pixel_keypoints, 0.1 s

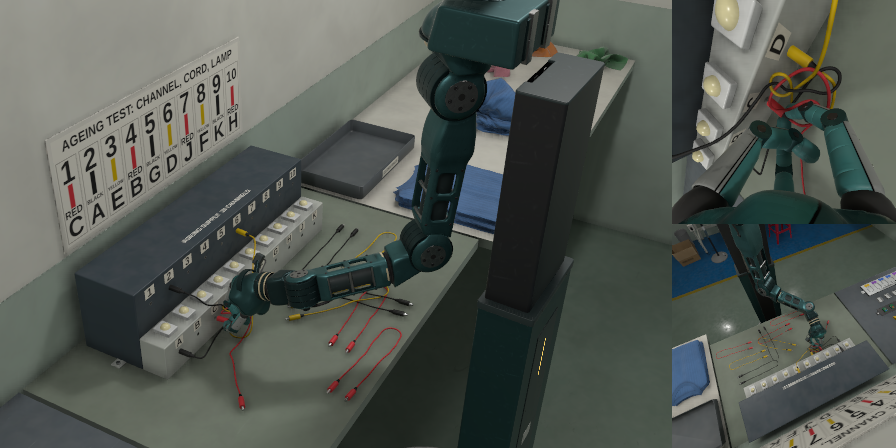R -233 208 1858, -50 55 67, 71 70 -5, 17, tips 0 30 107, 9 5 150, -9 5 150. Base. Camera 2009, 3 -84 -53

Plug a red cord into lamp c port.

R423607500390634499397646501t500500500i491496495m510495494 B500500500
